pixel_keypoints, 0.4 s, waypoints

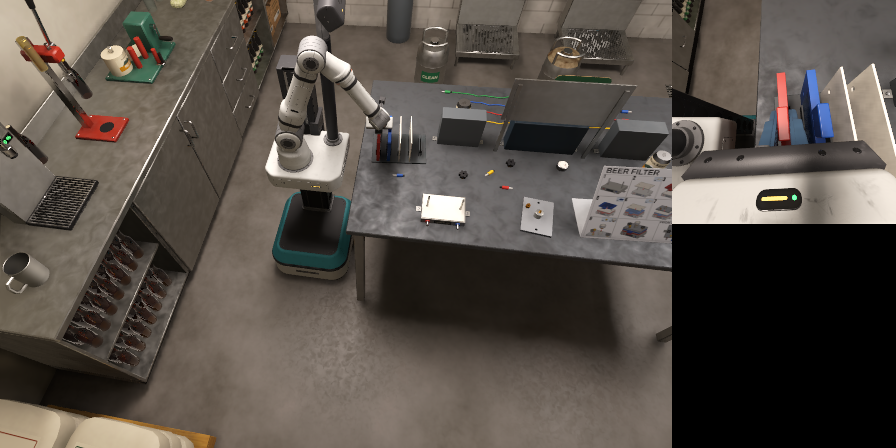R 195 -439 1855, 11 -10 99, 99 5 -10, 14. Base. Camera 1493, -6 -53 -85

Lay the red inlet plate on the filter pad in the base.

R539329455538336457543336458 B500500500
